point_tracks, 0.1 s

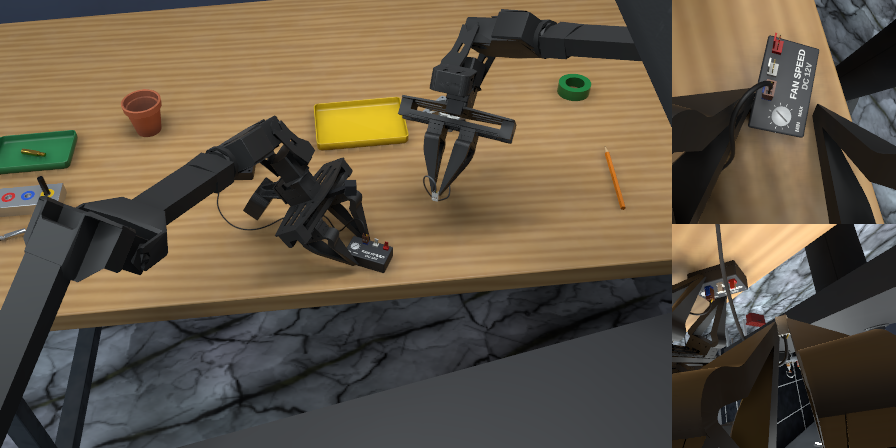R 134 -51 954, -28 96 1, 91 27 -31, 7. L 27 34 1009, 58 72 39, -41 67 -62, 43. Camera 1567, -5 -69 -72
0: (462.4, 96.4, 0.953)
1: (427.1, 181.9, 0.958)
2: (447.0, 187.1, 0.950)
10: (302.8, 183.7, 0.962)
11: (345.1, 263.4, 0.989)
12: (363.1, 232.1, 1.028)

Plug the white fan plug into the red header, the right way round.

0: (462.5, 96.5, 0.953)
1: (429.8, 182.7, 0.957)
2: (444.4, 186.5, 0.951)
10: (302.5, 183.5, 0.962)
11: (347.7, 258.4, 0.995)
12: (360.4, 236.4, 1.023)
